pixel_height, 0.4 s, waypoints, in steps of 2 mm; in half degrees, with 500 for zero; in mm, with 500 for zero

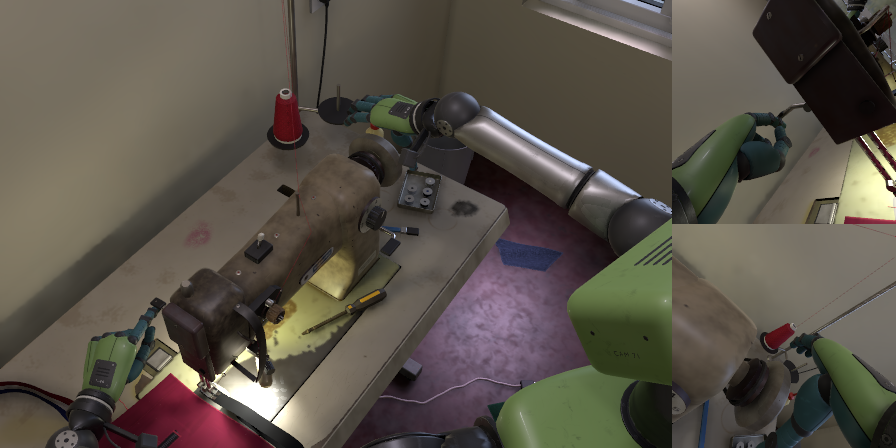R 88 908 979, -9 95 30, -79 -25 57, 96, tips 15 -26 114, 21 121 115, 4 121 116, -12 122 112, -28 118 91. L -313 1036 632, 16 65 74, -12 76 -64, 0, tips 33 -78 95, 29 -107 122, 6 -40 64, -10 -37 59, -22 -37 54. Camera 1908, 0 76 65, 100 -1 0

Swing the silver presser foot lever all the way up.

R377149492498500496500t500499500i500500500m500500500r500500500l500501499 L135351437500500500500t500499500i502494497m500500500r500501500l500500501
